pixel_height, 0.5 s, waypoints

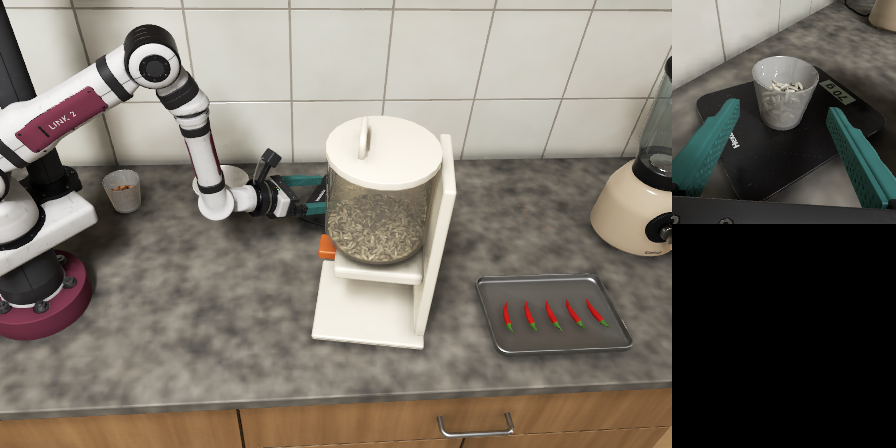R 8 732 880, 79 32 52, 55 0 -84, 80. Camera 808, 2 68 73, 100 -3 0

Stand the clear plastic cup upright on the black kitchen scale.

R309184113488499518500
